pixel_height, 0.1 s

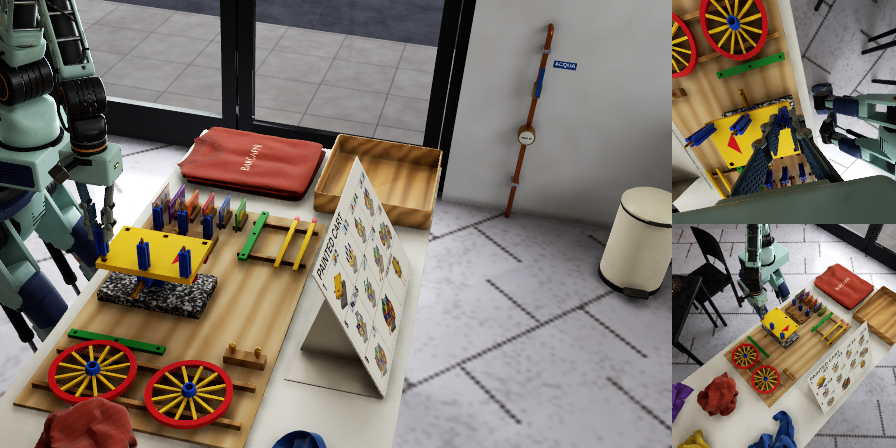R -397 879 1204, 0 100 0, -98 0 20, 17. Base. Camera 1070, 4 57 82, 100 -7 0

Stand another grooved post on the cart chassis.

R100231185500500500483 B500500500
